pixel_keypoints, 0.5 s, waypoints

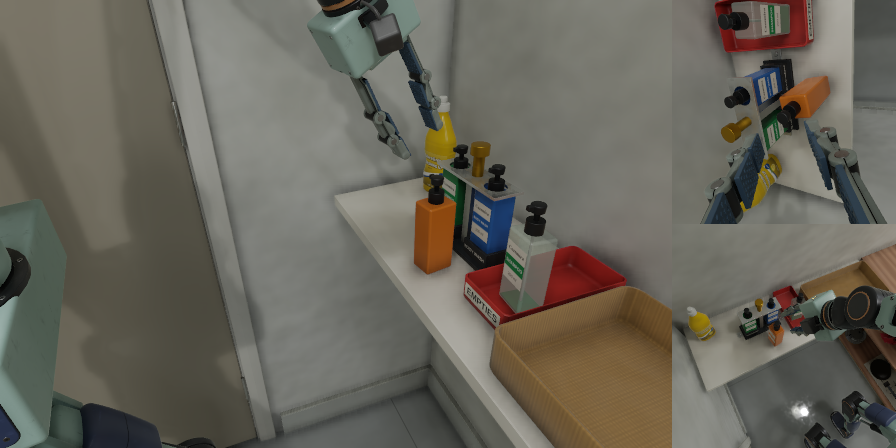R 100 -123 555, 46 58 67, -74 67 -7, 45. Camera 421, -6 -86 -50

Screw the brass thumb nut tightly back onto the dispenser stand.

done
